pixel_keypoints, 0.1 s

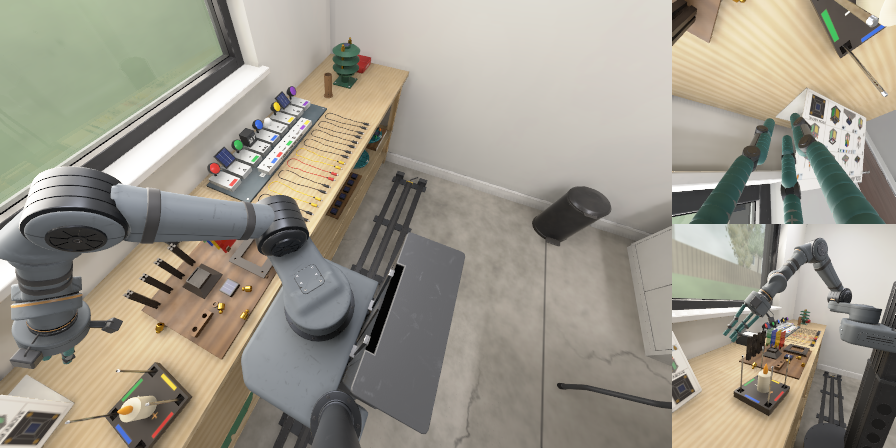R -655 306 581, -56 61 56, 72 70 -5, 30. Base. Camera 839, 0 -53 -85

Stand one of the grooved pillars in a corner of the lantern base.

R225635529238644562242672540 B500500500
